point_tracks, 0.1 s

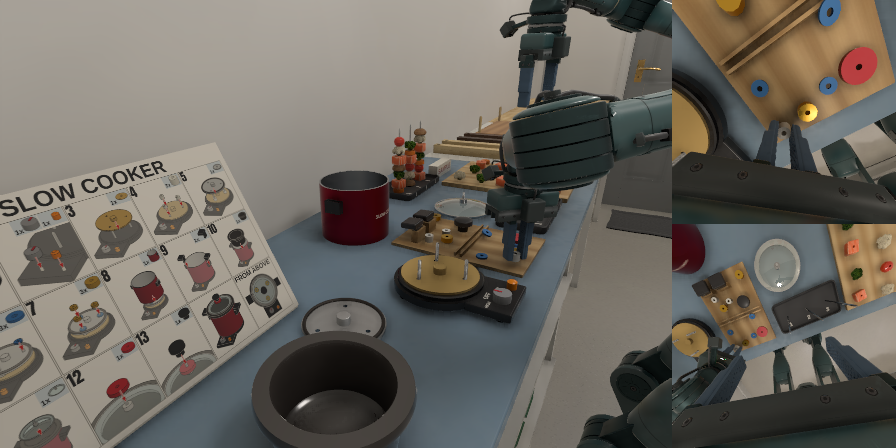R 409 -258 864, 4 92 38, 70 -30 65, 110. L 332 52 783, 4 93 37, 99 -9 12, 16. Base. Camera 399, -4 -92 -38
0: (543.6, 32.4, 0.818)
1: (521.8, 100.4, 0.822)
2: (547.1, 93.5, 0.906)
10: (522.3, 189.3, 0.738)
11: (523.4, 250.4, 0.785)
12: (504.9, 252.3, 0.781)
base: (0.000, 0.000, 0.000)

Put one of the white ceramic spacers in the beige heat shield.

0: (543.7, 32.4, 0.818)
1: (521.9, 100.4, 0.822)
2: (547.2, 93.4, 0.906)
10: (505.9, 177.5, 0.728)
11: (503.9, 240.5, 0.774)
12: (493.5, 241.6, 0.771)
